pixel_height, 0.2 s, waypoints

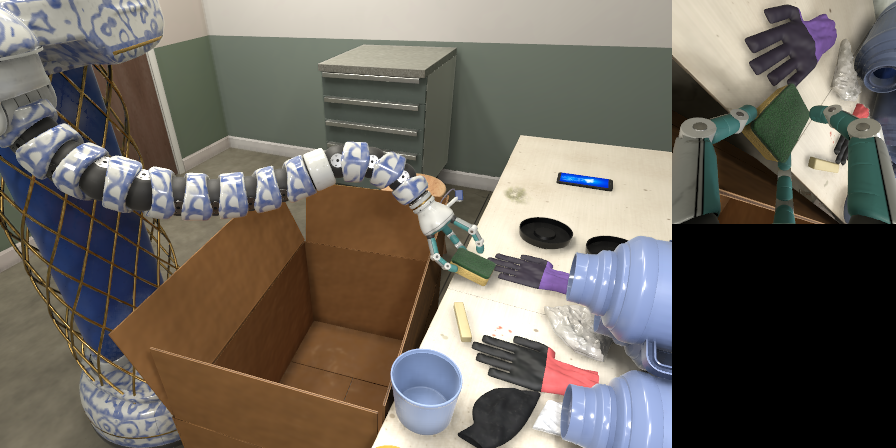R 275 628 852, 60 71 -38, -16 -35 -92, 69, tips 0 -43 147, 36 20 147, -37 22 147. Camera 680, -3 52 85, 100 6 0

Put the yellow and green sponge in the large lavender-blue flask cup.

R467227133500500500498t500501500i500499500m501499500
